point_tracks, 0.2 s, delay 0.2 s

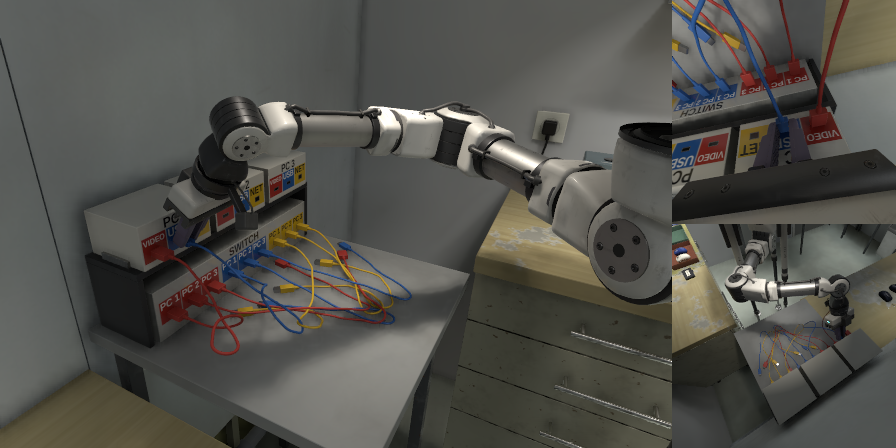R -238 19 709, -50 64 58, -47 37 -80, 15. Base. Camera 502, 3 -90 -43
0: (211.4, 182.9, 0.639)
1: (193.6, 230.5, 0.723)
2: (177.6, 238.9, 0.696)
base: (0.000, 0.000, 0.000)

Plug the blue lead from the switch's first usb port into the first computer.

0: (208.9, 182.0, 0.641)
1: (194.5, 228.7, 0.730)
2: (172.8, 239.9, 0.692)
